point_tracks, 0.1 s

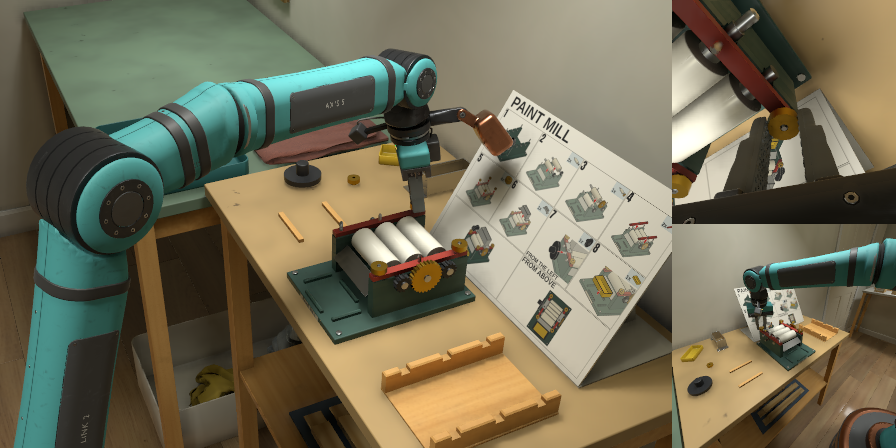R 137 -41 1404, 15 82 55, -5 -55 84, 23. Camera 844, 1 -84 -55
0: (409.1, 136.5, 1.338)
1: (417.7, 205.6, 1.386)
2: (414.4, 192.3, 1.422)

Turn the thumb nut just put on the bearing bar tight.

0: (410.4, 132.8, 1.349)
1: (413.2, 200.9, 1.398)
2: (419.2, 195.9, 1.412)
